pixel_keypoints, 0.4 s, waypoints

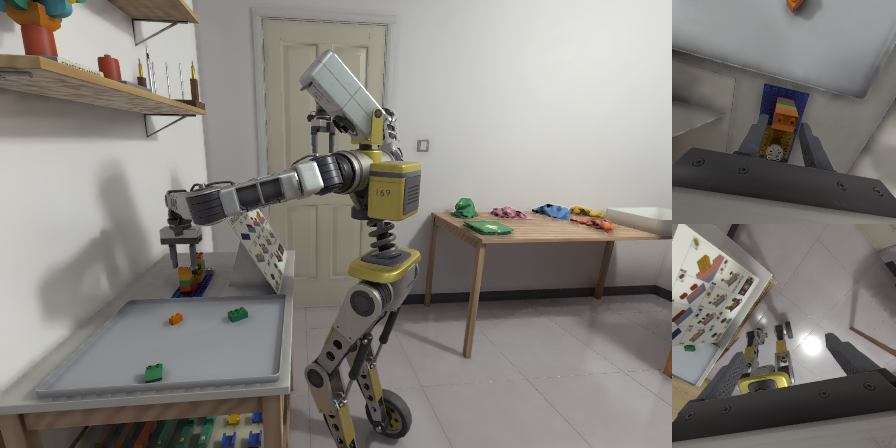R -53 -309 1354, -2 97 25, 54 -20 82, 110. L -488 128 1038, -2 97 24, -99 2 -14, 44. Base. Camera 503, 1 -97 -25

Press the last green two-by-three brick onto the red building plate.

R487344500 L346501452338557460362558448 B500500500
